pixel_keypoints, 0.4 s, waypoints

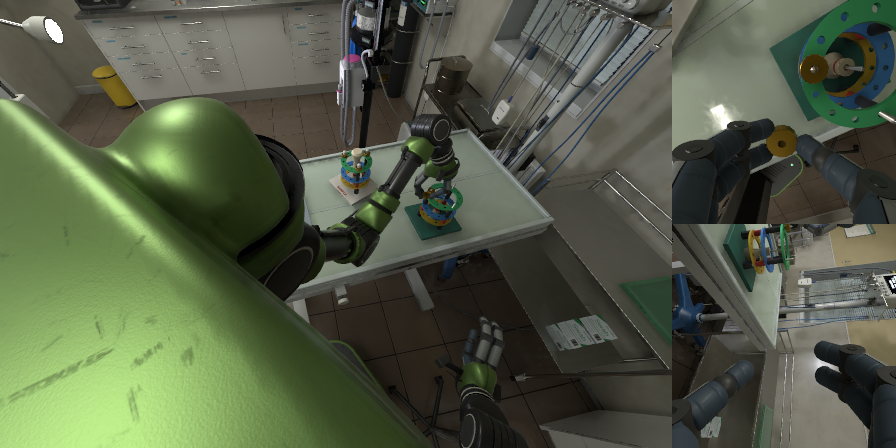R 341 251 570, 46 -64 62, 8 -67 -74, 49, tips 0 -34 145, 12 33 146, -12 33 146. L 298 -98 792, -4 54 84, 95 29 -14, 17, tips 0 18 145, 12 -16 147, -12 -16 147. Base. Head 52 57. Camera 812, 0 -55 -84

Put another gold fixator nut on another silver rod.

R637736500t500500500i500500500m500500500 L639417485623460487616455488t500494497i500506498m500506498 B500500500
